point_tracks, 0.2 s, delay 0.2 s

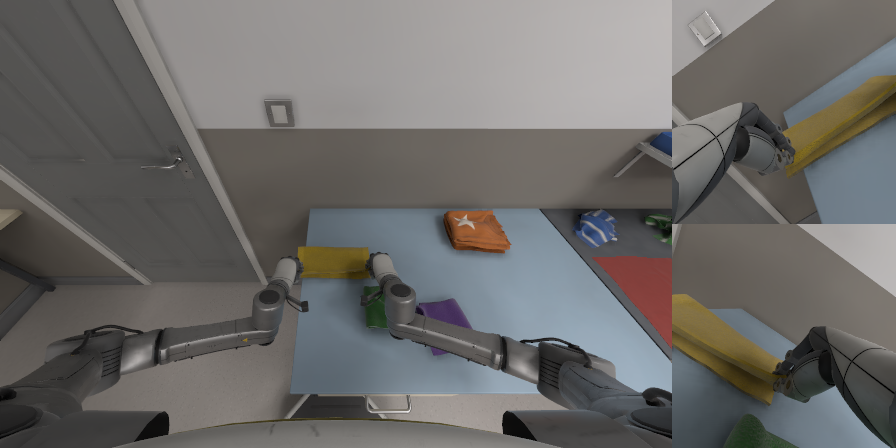R 124 158 801, -10 30 95, -5 -95 29, 0, tips 17 43 134, 27 56 136, 6 46 133, -12 51 131. L -132 170 791, 9 29 95, -4 96 -29, 0, tips 18 -48 133, 25 -57 135, 7 -55 135, -11 -51 131. Base. Head 0 48. Camera 1498, 0 -67 -74
0: (379.2, 262.9, 0.687)
1: (370.0, 270.0, 0.799)
2: (369.5, 264.3, 0.804)
3: (0.017, 0.043, 0.134)
4: (0.027, 0.056, 0.136)
5: (0.006, 0.046, 0.133)
6: (-0.012, 0.051, 0.131)
10: (287.7, 267.5, 0.677)
11: (297.3, 274.0, 0.788)
12: (297.8, 268.2, 0.794)
13: (0.018, -0.048, 0.133)
14: (0.025, -0.057, 0.135)
15: (0.007, -0.055, 0.135)
16: (-0.011, -0.051, 0.131)
base: (0.000, 0.000, 0.000)
head: (-0.001, 0.837)

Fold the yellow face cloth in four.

0: (379.4, 263.9, 0.688)
1: (370.1, 270.7, 0.799)
2: (369.6, 265.0, 0.805)
3: (0.019, 0.064, 0.126)
4: (0.022, 0.042, 0.130)
5: (0.006, 0.045, 0.132)
10: (287.7, 268.3, 0.679)
11: (297.4, 274.5, 0.790)
12: (297.9, 268.8, 0.796)
13: (0.020, -0.065, 0.126)
14: (0.022, -0.045, 0.131)
15: (0.006, -0.050, 0.133)
16: (-0.011, -0.052, 0.131)
